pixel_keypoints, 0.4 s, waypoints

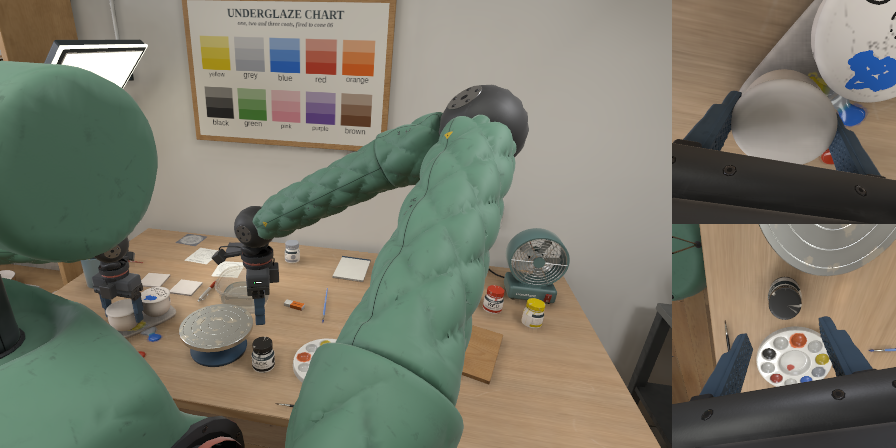R -173 196 987, -2 91 41, -15 -41 90, 66. L -566 242 1149, -2 91 40, 97 11 -20, 80. Base. Camera 1501, 2 -91 -40

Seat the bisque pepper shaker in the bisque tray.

R421557500424642500424610500 L281575500303637501275629499 B500500500
